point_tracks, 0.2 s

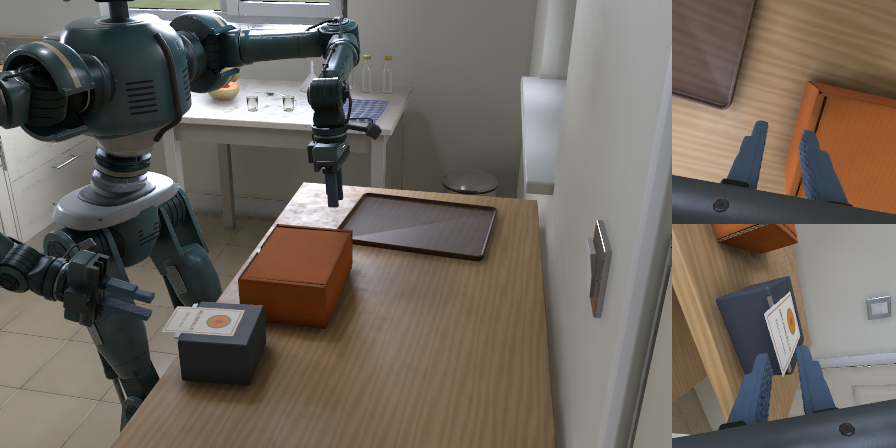R -306 129 1137, 96 28 -1, 24 -86 -45, 23. L -1 -53 1428, 8 92 39, -23 39 -89, 30. Base. Camera 1536, -1 -91 -42
0: (71.3, 282.9, 1.139)
1: (141.6, 315.0, 1.147)
2: (144.9, 293.0, 1.127)
10: (329.8, 138.8, 1.382)
11: (331.6, 201.2, 1.406)
12: (337.4, 192.2, 1.450)
base: (0.000, 0.000, 0.000)

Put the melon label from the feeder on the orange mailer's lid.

0: (71.7, 282.6, 1.139)
1: (141.9, 314.6, 1.147)
2: (145.2, 292.5, 1.127)
10: (329.8, 138.8, 1.382)
11: (331.6, 201.2, 1.406)
12: (337.3, 192.2, 1.451)
